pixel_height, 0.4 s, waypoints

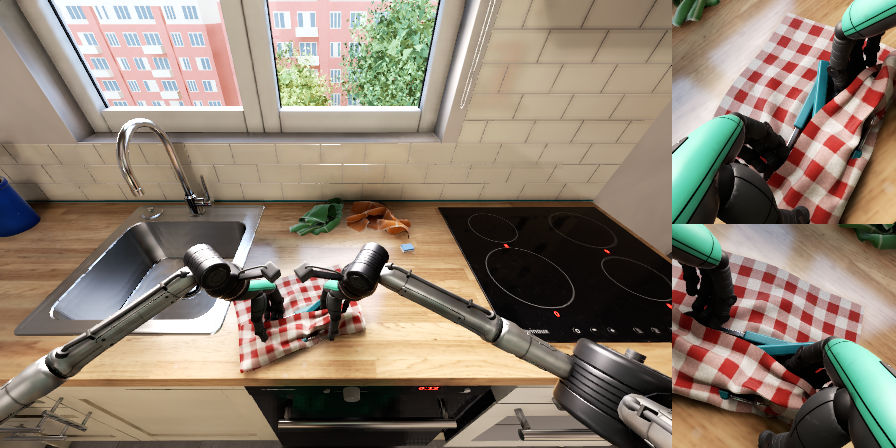R -16 527 293, -17 90 -39, -21 35 91, 50, tips 15 14 125, 21 79 125, 4 79 125, -13 80 122, -28 82 109. L -143 527 290, 16 90 -40, -21 -37 -91, 50, tips 15 -14 124, 21 -79 125, 4 -79 125, -12 -79 122, -28 -82 110. Base. Head 0 39. Camera 713, 0 64 77, 100 0 0

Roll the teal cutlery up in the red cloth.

R330313209502499499501t500500500i500500500m500501500r500501500l500500500 L267314209502501500501t500501500i500499500m500500500r500500500l500500500 E501500
